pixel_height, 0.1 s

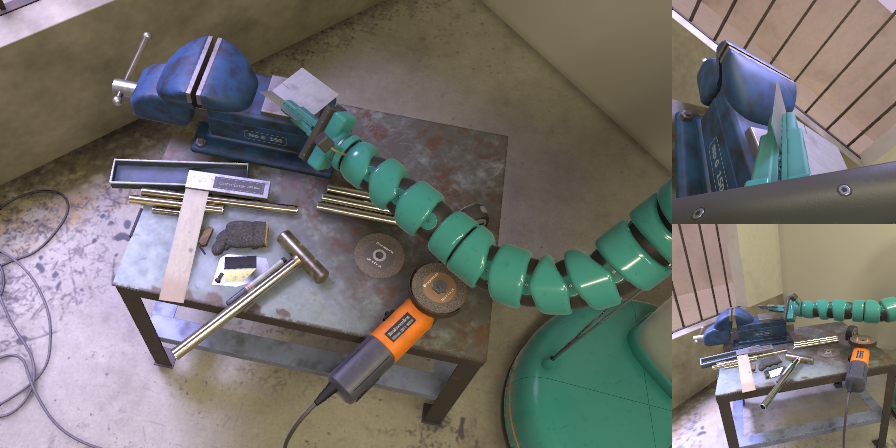R -31 1020 831, -73 1 68, 43 -77 47, 0. Camera 1204, 5 87 50, 100 -5 0

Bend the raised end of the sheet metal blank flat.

R289106194495493504501
